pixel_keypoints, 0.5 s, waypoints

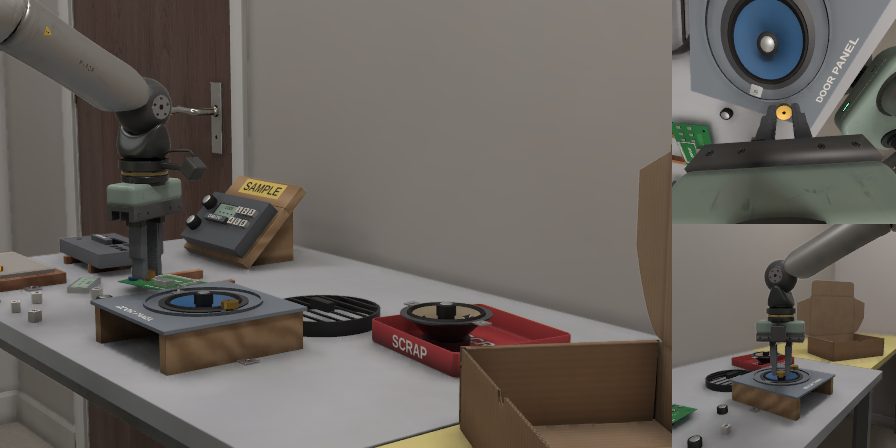R -261 61 1546, 0 99 16, -46 14 -88, 21. Camera 408, 0 -99 -16

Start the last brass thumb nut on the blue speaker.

R338438517339563512341566523
